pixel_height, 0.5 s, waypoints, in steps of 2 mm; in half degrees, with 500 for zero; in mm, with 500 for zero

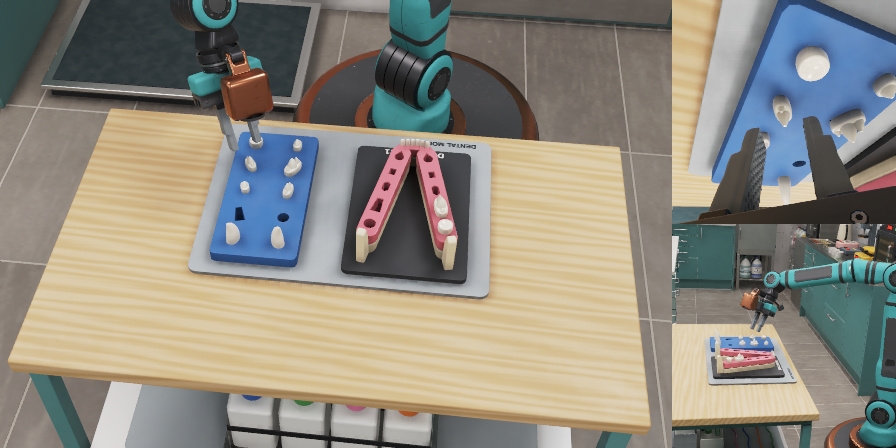R -157 1056 1100, 23 88 -42, 88 0 48, 29. Camera 1983, -1 76 66, 100 1 0

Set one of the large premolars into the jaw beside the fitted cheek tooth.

R249158448
